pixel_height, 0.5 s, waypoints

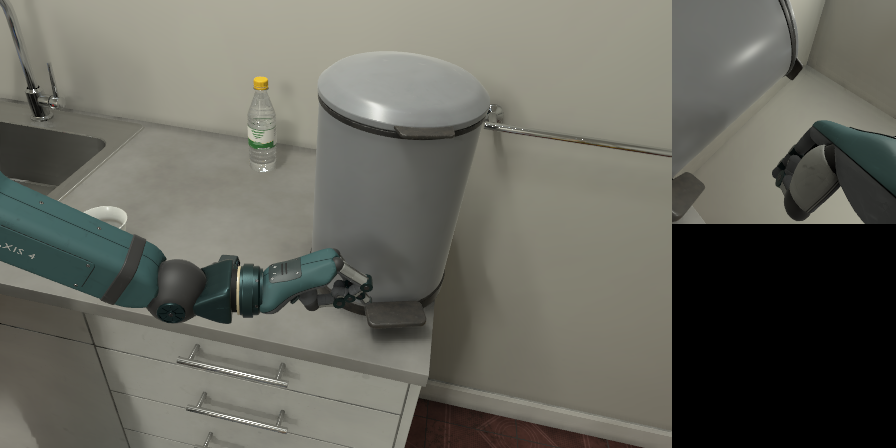R 68 486 474, 78 62 7, 61 -79 6, 0, tips 21 44 81, 17 48 124, 7 44 74. Camera 645, 4 61 79, 100 -7 0

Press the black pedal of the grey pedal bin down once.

R356301164500502500500t500500500i500500501m500500500
